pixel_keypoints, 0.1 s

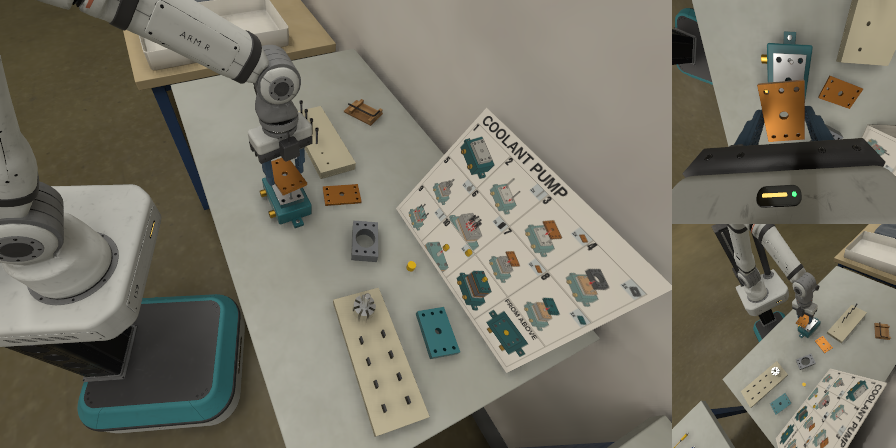R -108 -109 735, -4 56 82, 85 -42 33, 58. Base. Camera 693, 5 -56 -83

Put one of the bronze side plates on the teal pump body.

R441345532433418534461404524 B500500500
